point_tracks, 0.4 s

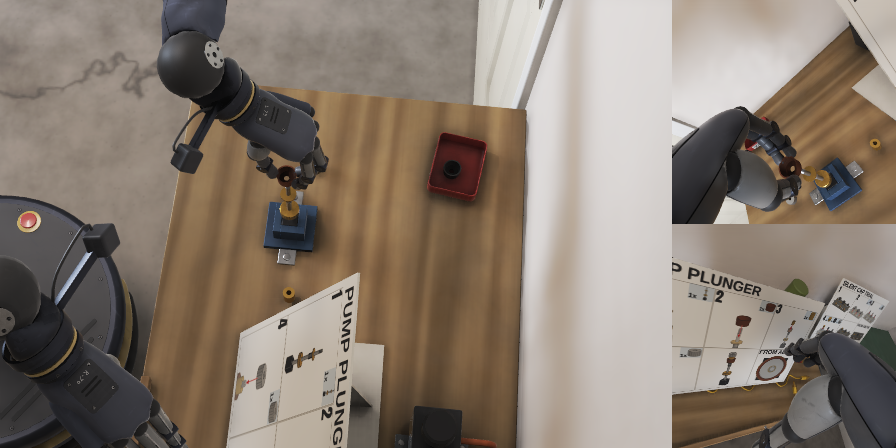R -202 192 1058, -1 40 92, 77 59 -25, 96, tips 15 -12 123, 21 106 124, 4 106 125, -13 107 122, -28 104 102. L -62 -63 1324, -1 40 92, -98 -19 7, 18, tips 15 -29 124, 24 -62 125, 6 -62 126, -10 -42 56, -22 -42 51. Base. Camera 1360, 1 -40 -92
0: (111.4, 383.7, 0.948)
1: (92.4, 378.2, 1.073)
2: (175.7, 452.3, 1.044)
3: (0.015, -0.012, 0.123)
4: (0.021, 0.106, 0.124)
5: (0.004, 0.106, 0.125)
6: (-0.013, 0.107, 0.122)
7: (-0.028, 0.104, 0.102)
10: (282.1, 126.3, 1.214)
11: (270.4, 169.4, 1.325)
12: (300.0, 175.2, 1.323)
13: (0.015, -0.029, 0.124)
14: (0.024, -0.062, 0.125)
15: (0.006, -0.062, 0.126)
16: (-0.010, -0.042, 0.056)
17: (-0.022, -0.042, 0.051)
base: (0.000, 0.000, 0.000)

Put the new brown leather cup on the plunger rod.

0: (111.4, 383.8, 0.948)
1: (92.5, 378.3, 1.073)
2: (175.7, 452.4, 1.044)
10: (281.8, 128.8, 1.216)
11: (276.3, 172.7, 1.327)
12: (293.8, 176.1, 1.326)
13: (0.015, -0.037, 0.123)
14: (0.024, -0.059, 0.125)
15: (0.006, -0.058, 0.124)
16: (-0.010, -0.043, 0.056)
17: (-0.021, -0.042, 0.051)
